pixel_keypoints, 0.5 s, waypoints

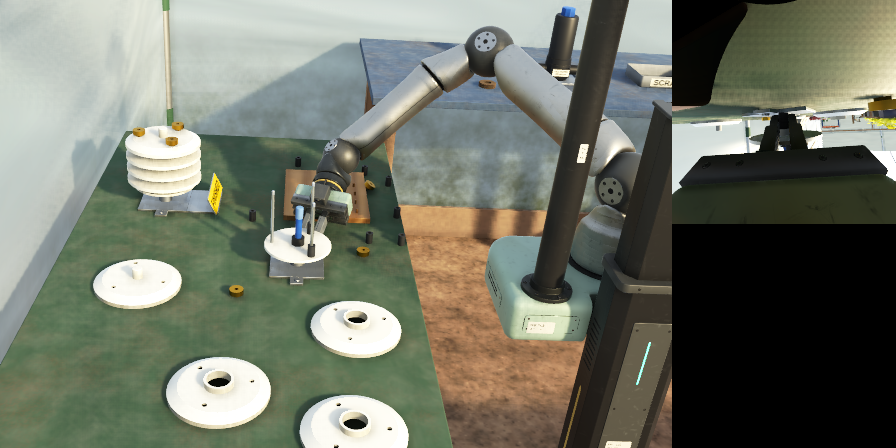R -56 37 1519, -30 79 -53, 95 20 -24, 13. Base. Camera 774, 6 -88 -47

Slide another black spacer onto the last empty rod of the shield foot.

R494443515471512515481515517 B499500500
